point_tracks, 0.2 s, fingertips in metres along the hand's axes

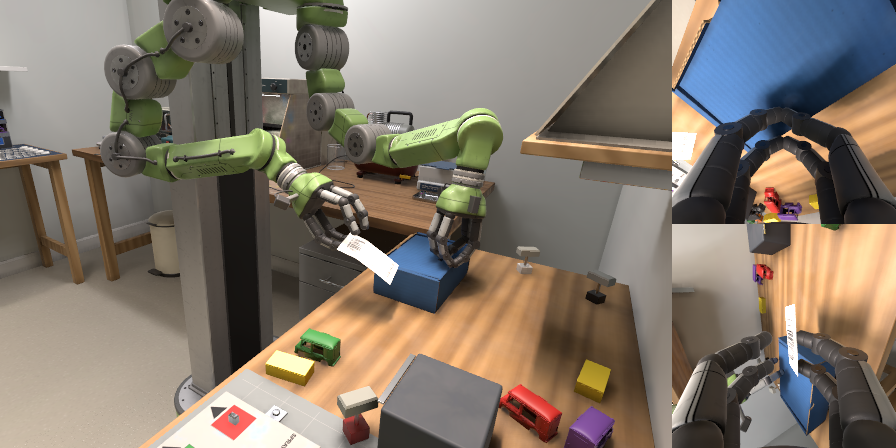R 31 19 742, 71 66 -24, -46 70 54, 23, tips 19 -20 146, 18 19 147, -18 20 147, -18 -20 146. L 230 69 801, -17 97 19, 96 12 26, 0, tips 18 2 144, 18 -7 146, -18 -5 146, -18 4 146. Base. Camera 1199, 3 -94 -34
0: (307.1, 192.1, 0.770)
1: (357.0, 224.8, 0.730)
2: (345.8, 240.6, 0.753)
3 thumb: (0.019, -0.020, 0.146)
4 index: (0.018, 0.019, 0.147)
5 middle: (-0.018, 0.020, 0.147)
6 ring: (-0.018, -0.020, 0.146)
10: (461.7, 199.2, 0.778)
11: (452.3, 257.3, 0.803)
12: (443.6, 256.3, 0.798)
13 thumb: (0.018, 0.002, 0.144)
14 index: (0.018, -0.007, 0.146)
15 middle: (-0.018, -0.005, 0.146)
16 ring: (-0.018, 0.004, 0.146)
base: (0.000, 0.000, 0.000)

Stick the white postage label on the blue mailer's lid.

0: (307.5, 192.5, 0.770)
1: (357.5, 225.2, 0.729)
2: (346.2, 241.1, 0.753)
4 index: (0.018, 0.019, 0.146)
5 middle: (-0.018, 0.019, 0.147)
6 ring: (-0.018, -0.019, 0.147)
10: (460.7, 202.0, 0.782)
11: (451.3, 259.8, 0.806)
12: (442.6, 258.8, 0.801)
13 thumb: (0.018, -0.019, 0.130)
14 index: (0.018, 0.031, 0.120)
15 middle: (-0.018, 0.032, 0.119)
16 ring: (-0.018, -0.032, 0.119)
